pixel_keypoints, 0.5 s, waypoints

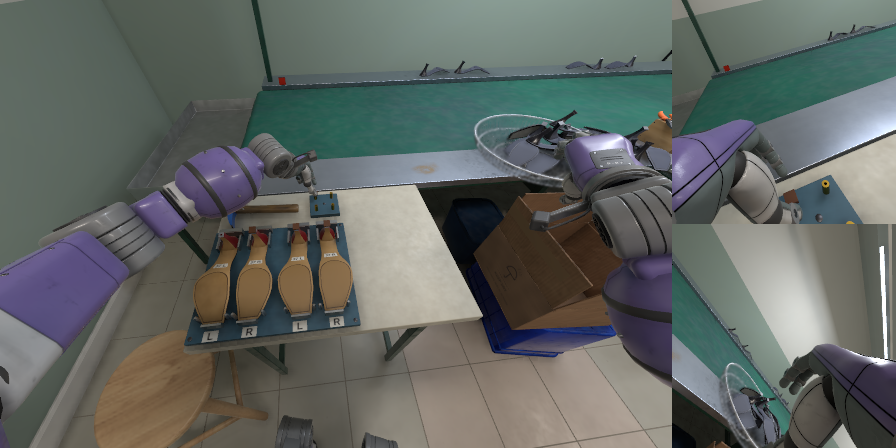R 421 -88 409, 52 10 85, 7 -99 7, 68, tips 15 5 124, 23 88 125, 6 88 125, -10 41 66. L -67 -113 675, 35 58 74, 10 76 -64, 21, tips 15 -22 125, 15 -72 125, 6 -43 74, -10 -40 66. Base. Head 10 50. Camera 510, 0 -64 -77

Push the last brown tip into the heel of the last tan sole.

R758390498728464498727390499t500500500i501501500m500500500r500500500 L459404522477455526477444516t500493500i500507500m500500499r500500500 B500500500 E496500
